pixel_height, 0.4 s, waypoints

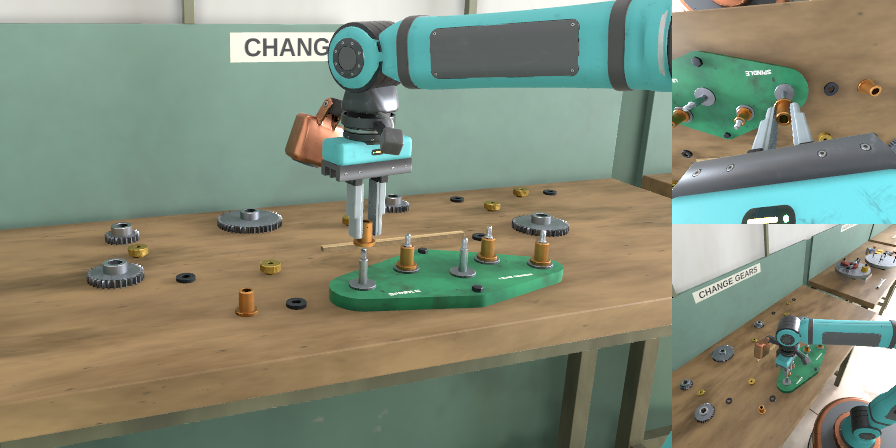R 45 306 952, 0 100 0, -86 0 -51, 19. Base. Camera 408, 1 30 95, 100 -2 0

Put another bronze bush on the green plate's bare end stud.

R363240083500500500481 B500500500
